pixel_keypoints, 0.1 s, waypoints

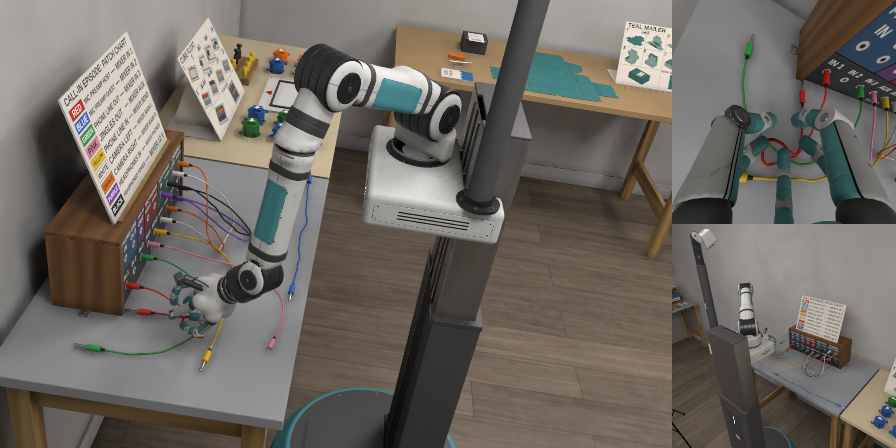R -328 189 1598, -72 35 59, 57 -17 80, 39, tips 0 -28 146, 26 -9 147, 16 22 146, -16 22 146, -27 -9 146. Camera 1169, 13 -83 -55

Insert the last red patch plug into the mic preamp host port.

R383610500336640498358628501t500500500i500500499m500501500r500500500l500501500
